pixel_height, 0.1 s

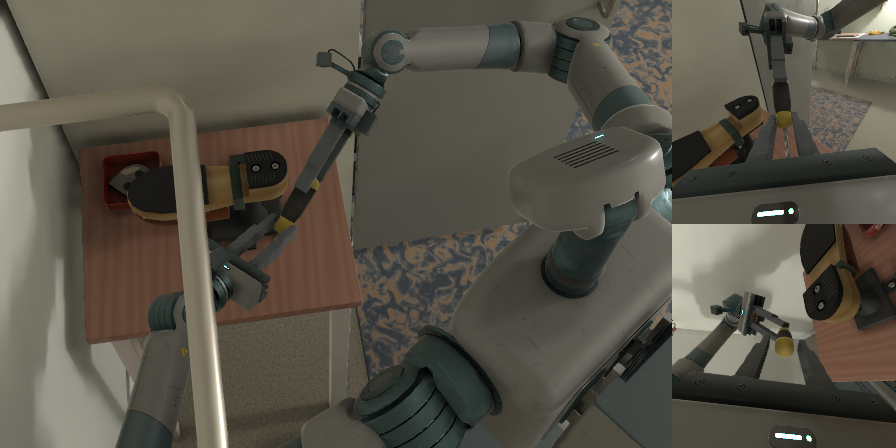R -38 1366 798, -51 43 -75, 14 90 41, 52. L -83 1394 731, 54 36 76, 82 -4 -57, 29. Base. Camera 1586, 1 88 47, 100 -1 0

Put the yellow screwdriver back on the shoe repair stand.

R319162237500500500500 L287235168494491500490 B500500500
